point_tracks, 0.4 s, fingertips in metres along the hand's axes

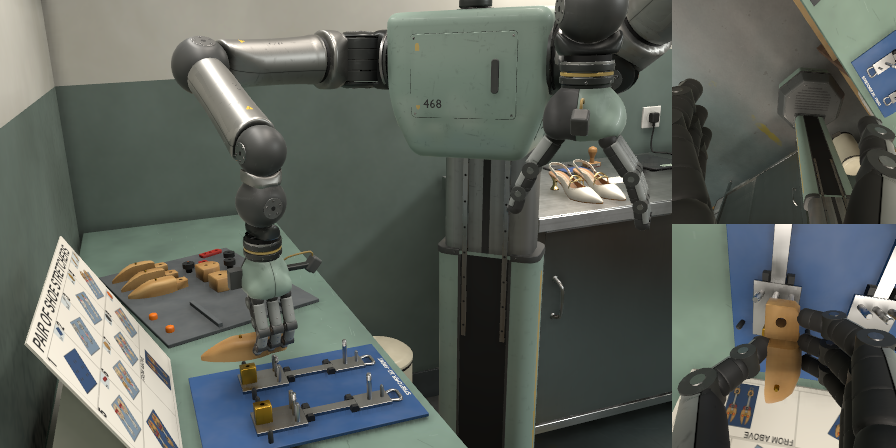R -115 183 1072, -1 93 37, 48 33 -81, 21, tips 0 -20 144, 23 20 146, 0 19 146, -23 20 146. L 298 -21 808, 4 96 29, -89 -10 45, 126, tips 0 76 145, 23 -74 147, 0 -74 147, -23 -74 147. Base. Camera 1429, -4 -96 -29
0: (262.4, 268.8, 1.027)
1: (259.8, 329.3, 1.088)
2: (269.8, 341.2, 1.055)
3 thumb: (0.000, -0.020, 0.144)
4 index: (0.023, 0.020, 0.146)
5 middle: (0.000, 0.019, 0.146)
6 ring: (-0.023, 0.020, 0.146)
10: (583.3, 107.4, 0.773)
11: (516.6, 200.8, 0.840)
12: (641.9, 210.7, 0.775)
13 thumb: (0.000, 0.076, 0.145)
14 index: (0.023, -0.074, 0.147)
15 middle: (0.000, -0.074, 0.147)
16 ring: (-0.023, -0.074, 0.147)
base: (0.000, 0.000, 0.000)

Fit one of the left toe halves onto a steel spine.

0: (264.5, 280.2, 1.029)
1: (263.4, 342.4, 1.083)
2: (269.9, 350.1, 1.062)
3 thumb: (0.000, 0.000, 0.136)
4 index: (0.023, 0.008, 0.142)
5 middle: (0.000, 0.007, 0.142)
6 ring: (-0.023, 0.006, 0.141)
10: (582.8, 107.0, 0.774)
11: (516.2, 200.5, 0.841)
12: (641.4, 210.3, 0.775)
base: (0.000, 0.000, 0.001)
